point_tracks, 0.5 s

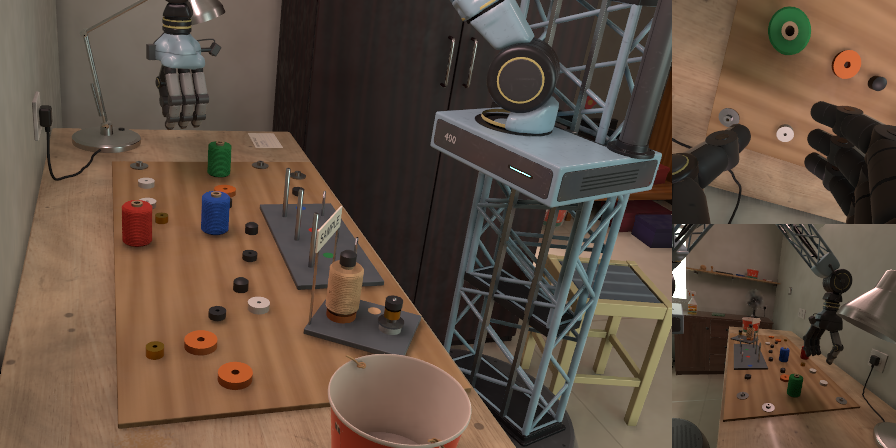R -350 -242 1558, -10 91 41, 57 39 -73, 58, tips 0 -47 176, 30 35 178, 0 35 178, -30 35 178. Camera 623, 11 -91 -41
0: (175.8, 57.8, 1.509)
1: (168.3, 107.8, 1.586)
2: (182.8, 117.6, 1.529)
3: (0.000, -0.047, 0.176)
4: (0.030, 0.035, 0.178)
5: (0.000, 0.035, 0.178)
6: (-0.030, 0.035, 0.178)

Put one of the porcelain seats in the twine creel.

0: (155.8, 87.2, 1.506)
1: (150.5, 137.2, 1.576)
2: (161.3, 145.5, 1.533)
3: (0.000, -0.036, 0.176)
4: (0.030, 0.031, 0.178)
5: (0.000, 0.031, 0.178)
6: (-0.030, 0.031, 0.178)
